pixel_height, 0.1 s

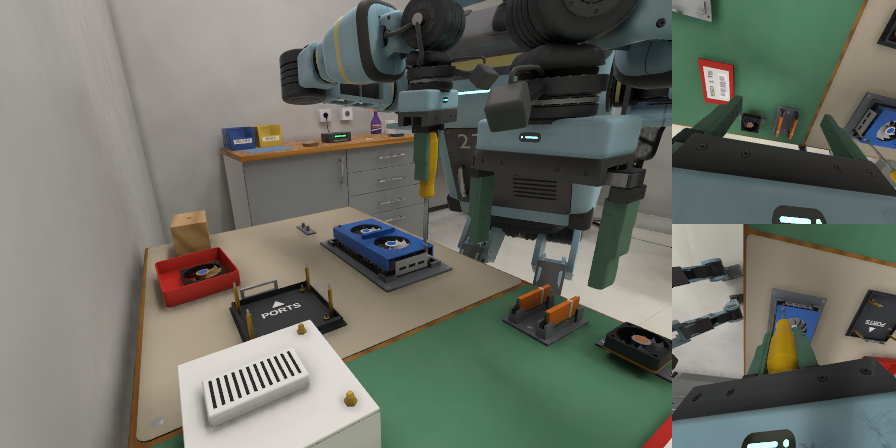R 141 99 538, -2 100 1, -63 0 -78, 27. L 181 137 297, 0 100 0, -46 0 89, 110. Base. Camera 274, -2 32 95, 100 6 0

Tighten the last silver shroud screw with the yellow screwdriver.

R426171173500559500473 L531247138 B500500500
